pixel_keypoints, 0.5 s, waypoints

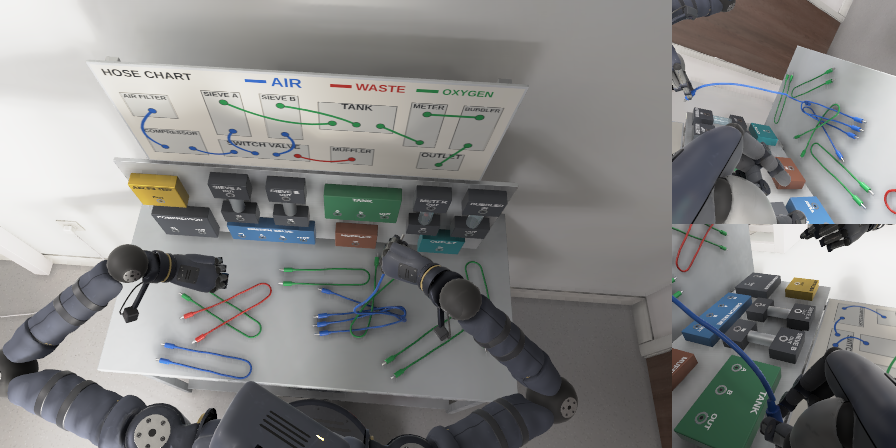R 135 50 1069, 9 -47 88, -100 -6 7, 0, tips 23 38 123, 16 56 126, 6 45 63, -10 43 56, -22 42 51. L -275 120 1125, 13 1 99, -95 -27 13, 14, tips 15 -26 125, 15 -67 125, 6 -44 74, -10 -40 66, -21 -39 60. Base. Camera 1442, -1 -42 -91

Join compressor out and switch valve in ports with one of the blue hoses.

R533572388526497376516500373t495526488i507469483m500500500r500500500l501500500 L357586500373575500384579501t501499499i500500500m500500499r500500500l500500500 B500500500
